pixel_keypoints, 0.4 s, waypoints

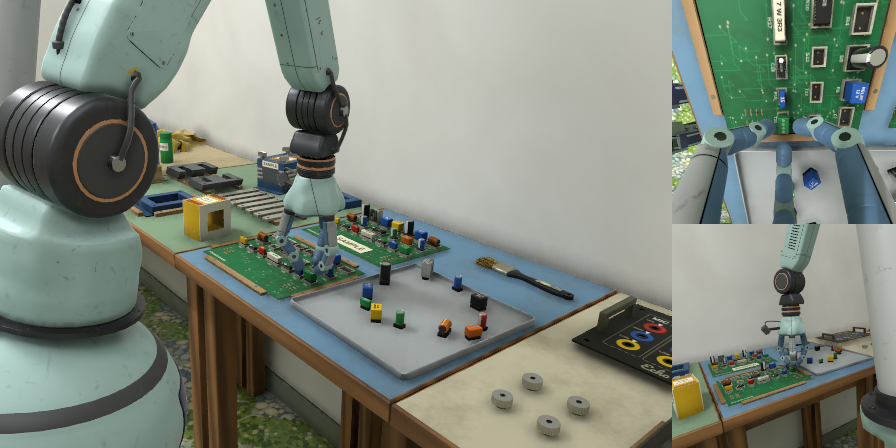R -39 62 982, -5 94 34, 99 0 13, 23, tips 0 -20 147, 18 9 147, -17 10 147. Base. Camera 411, 3 -95 -31

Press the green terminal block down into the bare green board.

R477445504467552497482549504t500509500i492496500m507495500
